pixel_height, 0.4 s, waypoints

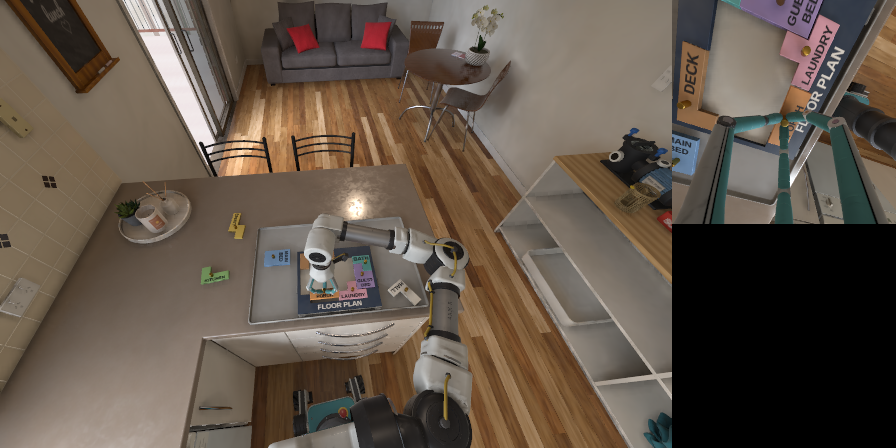R -45 890 370, 1 100 -1, -5 -1 -100, 7, tips 0 -9 198, 9 5 199, -10 6 199. Base. Camera 960, 0 80 60, 100 0 0

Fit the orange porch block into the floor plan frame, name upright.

R323290051495500500498t500512495i479491491m520490491
